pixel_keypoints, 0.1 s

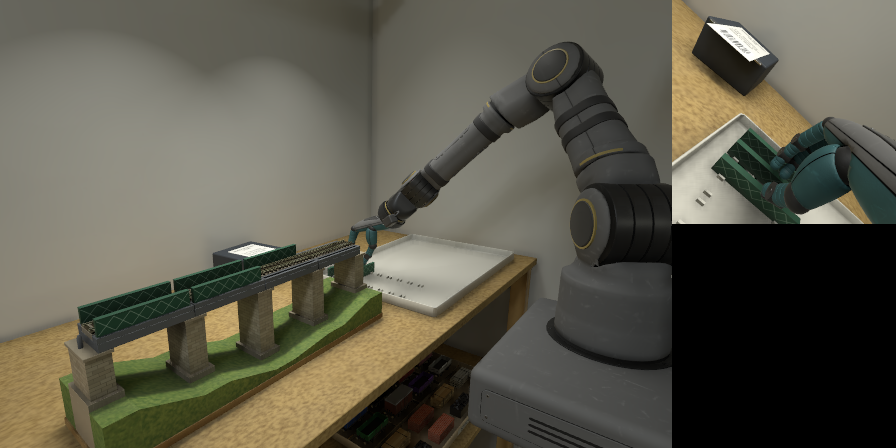R 54 78 943, -16 95 25, -75 -29 59, 14, tips 12 26 104, 18 53 106, 4 53 105. Base. Camera 1181, -1 -97 -23

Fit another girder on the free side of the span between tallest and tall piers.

R532474501530554499516544503t500500500i500501500m500500500 B500500500
